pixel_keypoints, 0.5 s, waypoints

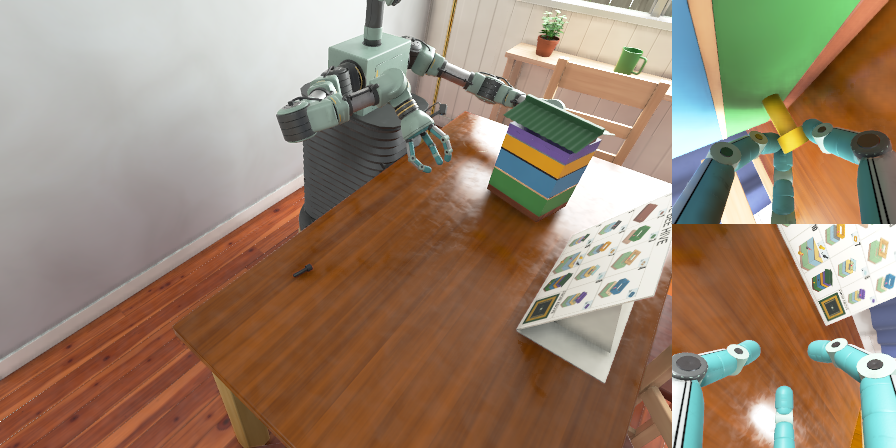R 278 -170 1090, 52 85 4, -34 25 -90, 50, tips 0 -33 146, 28 17 146, -28 17 146. L 726 -166 1325, -10 96 -26, -35 21 91, 16, tips 0 27 147, 4 -8 146, -9 -6 149. Base. Camera 807, 3 -74 -68

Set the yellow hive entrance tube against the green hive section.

R578349500601404503598409496t500499500i501500501m499500501 L714376496713426491718422501t500478490i496515494m504512496 B500500500
